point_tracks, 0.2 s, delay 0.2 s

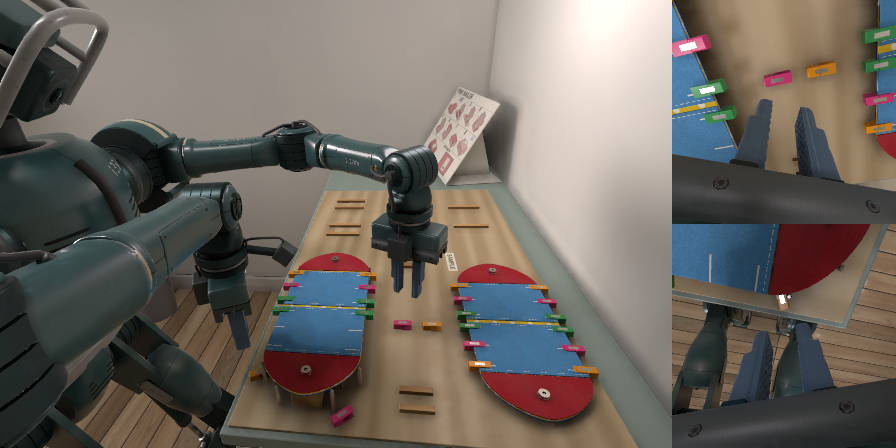R -142 164 561, 7 89 45, 29 42 -86, 22. L 121 106 636, 7 89 45, 83 20 -52, 22. Base. Camera 494, -7 -89 -45
0: (224.2, 265.6, 0.507)
1: (239.5, 323.6, 0.579)
2: (241.6, 342.2, 0.543)
10: (408.1, 222.8, 0.582)
11: (418.1, 289.2, 0.625)
12: (395.2, 282.1, 0.647)
base: (0.000, 0.000, 0.000)

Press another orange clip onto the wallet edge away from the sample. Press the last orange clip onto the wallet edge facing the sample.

0: (224.2, 265.6, 0.507)
1: (239.5, 323.6, 0.579)
2: (241.7, 342.2, 0.543)
10: (422.6, 222.0, 0.581)
11: (424.9, 291.9, 0.618)
12: (415.0, 277.6, 0.655)
